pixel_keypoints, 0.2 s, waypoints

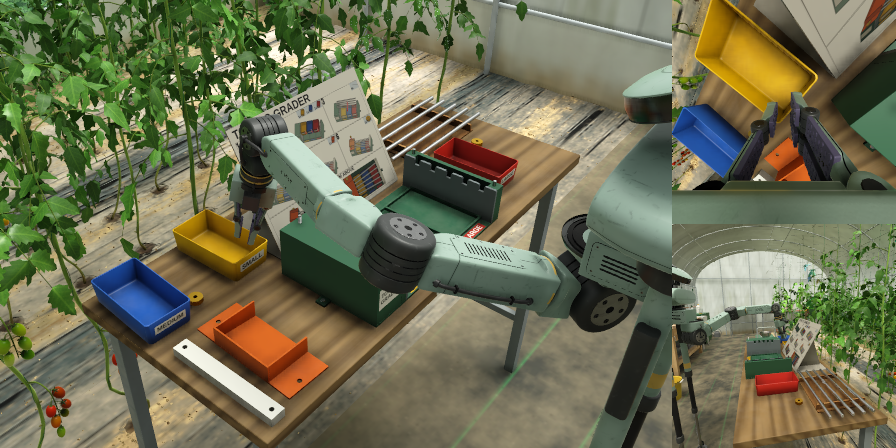R -182 12 1414, -22 69 68, 97 19 12, 16. Base. Camera 957, 0 -81 -59

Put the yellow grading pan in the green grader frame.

R417443502403506503419513499
